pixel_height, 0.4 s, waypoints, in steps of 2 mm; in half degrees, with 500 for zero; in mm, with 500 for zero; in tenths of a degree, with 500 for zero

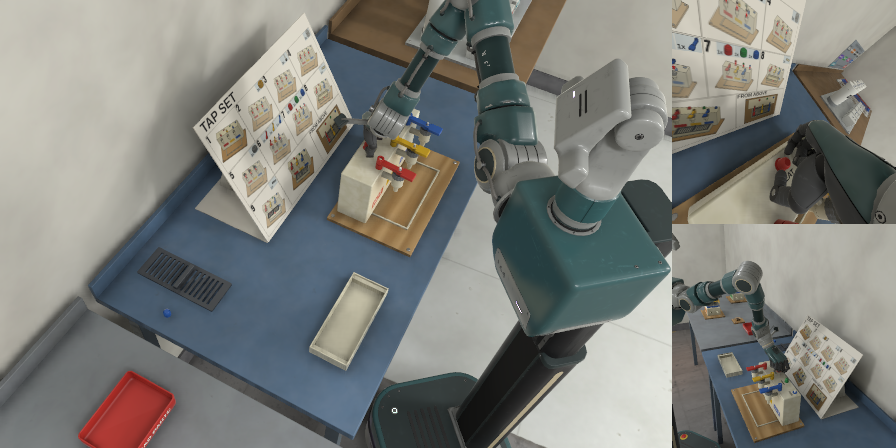R 154 1075 1044, 0 100 -1, -5 1 100, 13, tips 17 27 107, 18 67 108, 6 43 73, -10 40 64, -21 39 57. Base. Camera 2042, 5 80 59, 100 -7 0

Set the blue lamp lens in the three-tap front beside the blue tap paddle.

R366144487500500500501t500500500i500500500m500500501r500500502l500500502 B500500500
